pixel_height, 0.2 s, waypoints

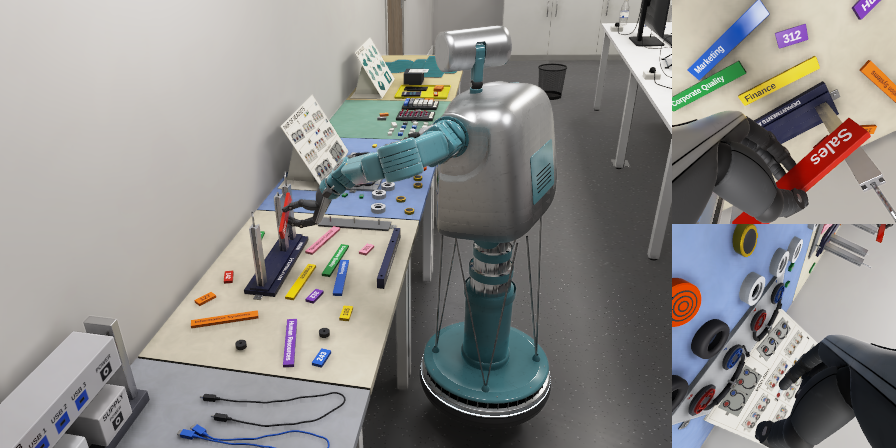R 260 873 2385, -65 32 69, -72 1 -69, 27, tips 15 17 124, 15 76 125, 7 44 74. L -186 788 1554, -99 14 9, -15 -98 -16, 22, tips 15 -26 124, 21 -62 125, 4 -63 125. Base. Camera 1005, -3 47 88, 100 6 0

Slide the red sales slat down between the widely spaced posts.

R410136132500500500499t500501500i501501500m500499499 L281206235489512511486t502480494i499512496m500507497 B500500500
